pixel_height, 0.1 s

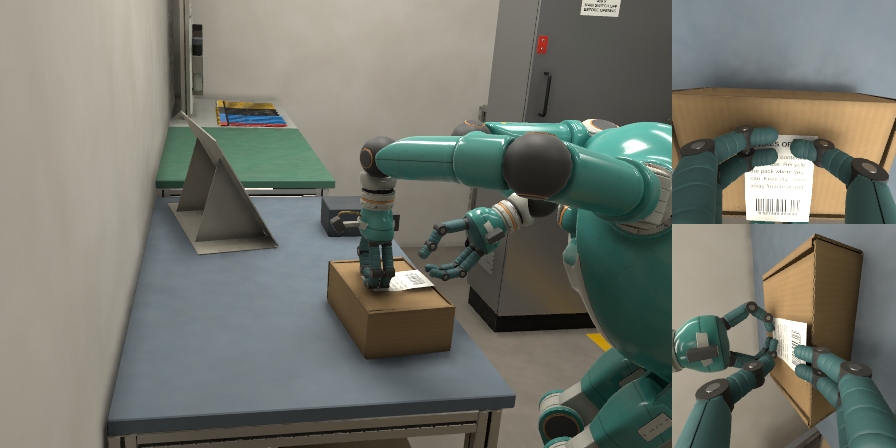R 195 442 1169, -85 48 -22, 46 87 15, 21, tips 0 -19 146, 12 19 146, -12 19 146. L 87 482 1143, -1 100 0, -27 0 96, 11, tips 0 15 129, 12 -14 130, -12 -13 131. Base. Camera 566, 1 31 95, 100 -5 0

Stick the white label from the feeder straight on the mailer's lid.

R429260124500500500499t500500500i500499500m500499500 L370288075500500499508t500503502i500498502m500493504 B500500500
